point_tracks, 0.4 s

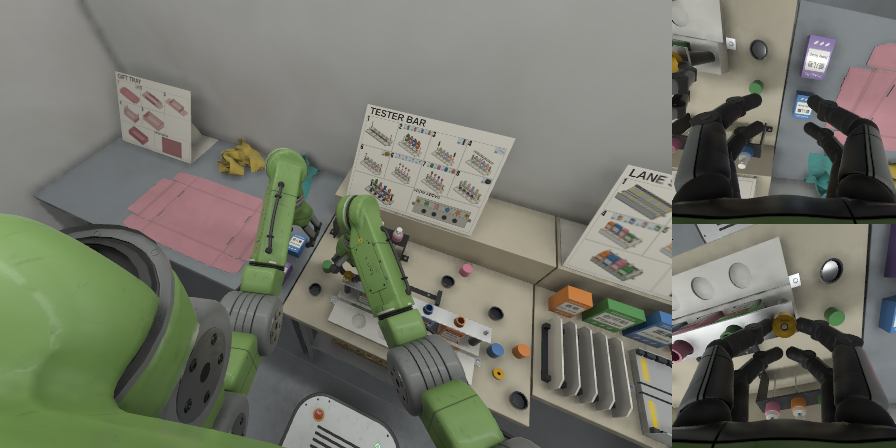R 47 130 790, 0 60 80, -78 -50 37, 21, tips 18 -18 147, 18 20 147, -18 10 143, -18 -9 143. L -104 34 793, 1 60 80, -96 -23 18, 50, tips 19 33 146, 18 -33 146, -18 -32 146, -18 33 146. Base. Camera 848, 0 -60 -80
0: (354.1, 246.6, 0.694)
1: (357.7, 273.8, 0.782)
2: (345.8, 265.5, 0.797)
3: (0.018, -0.018, 0.147)
4: (0.018, 0.020, 0.147)
5: (-0.018, 0.010, 0.143)
6: (-0.018, -0.009, 0.143)
10: (292.5, 207.6, 0.697)
11: (286.4, 232.1, 0.799)
12: (309.6, 237.9, 0.787)
13: (0.019, 0.033, 0.146)
14: (0.018, -0.033, 0.146)
15: (-0.018, -0.032, 0.146)
16: (-0.018, 0.033, 0.146)
base: (0.000, 0.000, 0.000)

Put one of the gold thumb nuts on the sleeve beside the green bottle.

0: (354.1, 245.0, 0.687)
1: (358.2, 272.9, 0.775)
2: (345.4, 264.0, 0.791)
3: (0.018, -0.020, 0.147)
4: (0.018, 0.021, 0.147)
5: (-0.018, 0.012, 0.143)
6: (-0.018, -0.012, 0.143)
10: (296.5, 210.7, 0.693)
11: (291.3, 237.4, 0.790)
12: (311.6, 238.3, 0.788)
13: (0.019, 0.026, 0.146)
14: (0.018, -0.025, 0.146)
15: (-0.018, -0.026, 0.146)
16: (-0.018, 0.027, 0.146)
